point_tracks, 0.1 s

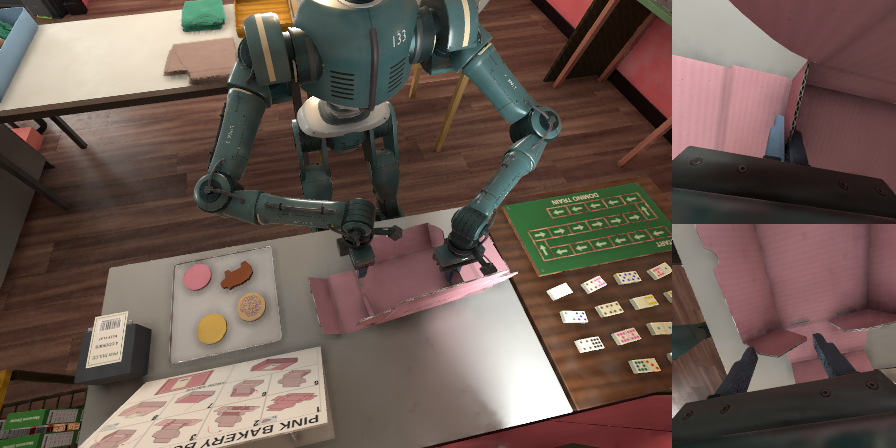R 50 90 799, 2 49 87, 29 83 -48, 75. L 310 139 844, 7 67 74, -96 24 -13, 3. Base. Camera 831, -1 -49 -87
0: (356.4, 236.9, 0.695)
1: (348.9, 242.2, 0.822)
2: (360.7, 275.1, 0.777)
10: (459.6, 246.9, 0.756)
11: (445.9, 275.5, 0.843)
12: (453.5, 273.3, 0.846)
base: (0.000, 0.000, 0.000)

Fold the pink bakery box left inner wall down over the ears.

0: (359.6, 245.2, 0.690)
1: (351.6, 249.4, 0.817)
2: (363.7, 282.9, 0.772)
10: (459.4, 248.8, 0.761)
11: (445.3, 276.3, 0.849)
12: (452.7, 274.2, 0.852)
